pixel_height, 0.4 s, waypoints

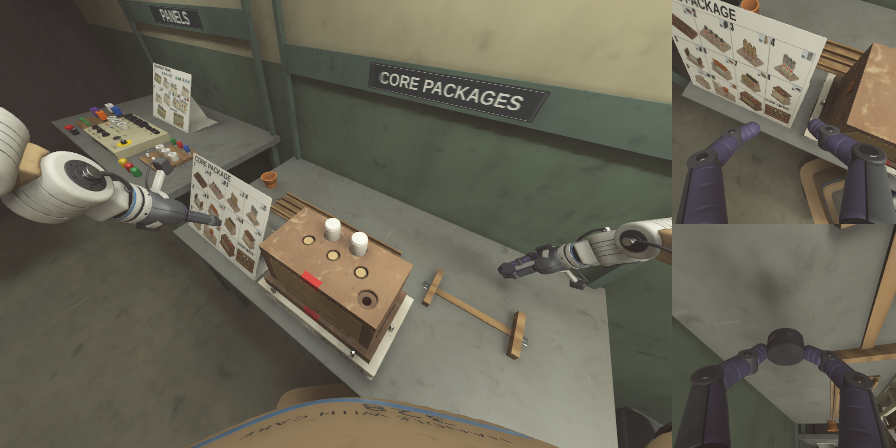R 525 590 361, -25 91 35, -80 1 -59, 33, tips 0 -23 145, 0 26 146. L -297 358 341, 10 82 56, 98 0 -19, 50, tips 0 33 146, 0 -33 146. Base. Camera 688, 0 74 68, 100 0 0

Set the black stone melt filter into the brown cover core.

R472249181499450501486t500528487i500457477 L201219331500500500501i500500500 B500500500
